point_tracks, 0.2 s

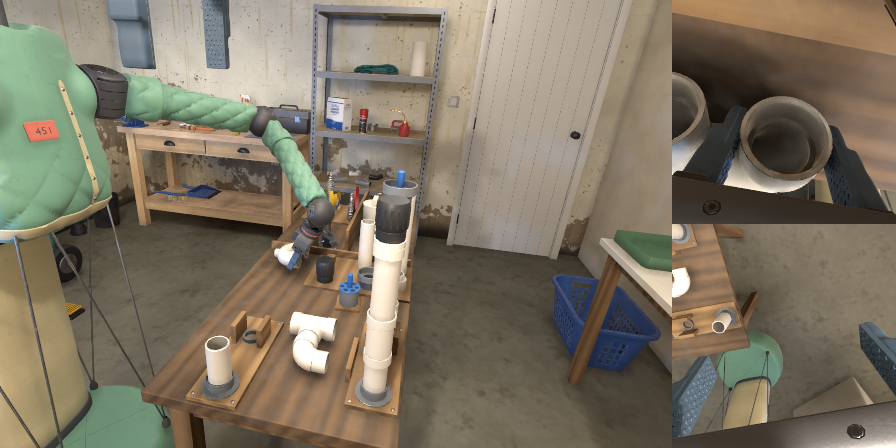R -125 -141 321, -5 92 38, -18 37 -91, 110. L -140 126 1312, -45 78 44, -27 35 -90, 57. Base. Camera 655, 5 -92 -38
0: (166.7, -132.2, 0.276)
1: (218.8, 54.6, 0.381)
2: (131.6, 48.6, 0.262)
10: (308.3, 232.9, 1.259)
11: (289.2, 265.4, 1.277)
12: (297.6, 255.4, 1.346)
base: (0.000, 0.000, 0.000)

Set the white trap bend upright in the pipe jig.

0: (165.9, -132.8, 0.276)
1: (218.4, 54.0, 0.381)
2: (131.1, 47.7, 0.262)
10: (303.8, 221.0, 1.226)
11: (288.4, 255.7, 1.248)
12: (295.9, 247.1, 1.308)
